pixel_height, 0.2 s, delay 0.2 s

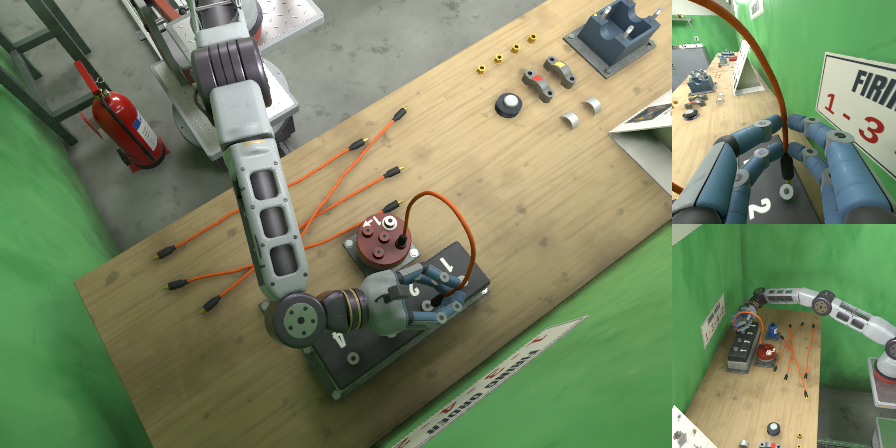R 165 721 145, 93 29 21, 22 0 -98, 3, tips 19 -8 146, 18 11 147, -18 11 147, -18 -7 146. Base. Camera 926, -2 94 34, 100 2 0

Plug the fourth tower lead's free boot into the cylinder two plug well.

R442292202502500494497t500548459i500442437m500441435r500555436 B500500500
